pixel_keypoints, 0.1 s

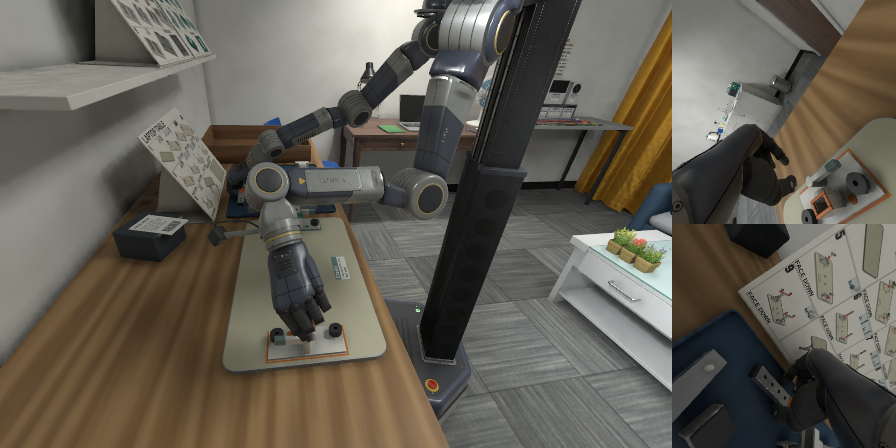R -337 -104 1085, -13 61 78, -97 7 -22, 15, tips 15 26 124, 15 68 125, 6 43 74, -10 40 66, -21 39 59. L -48 168 501, 32 82 48, -13 -46 88, 7, tips 15 -31 124, 15 -63 126, 7 -44 74, -10 -40 66, -21 -39 60. Base. Camera 1298, 5 -86 -51

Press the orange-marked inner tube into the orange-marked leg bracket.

R402419502409456501402456503t500504500i500495500m500500500r500500499l499501500 L440570501t501500500i500500500m500501499r500500499l500500500 B500500500
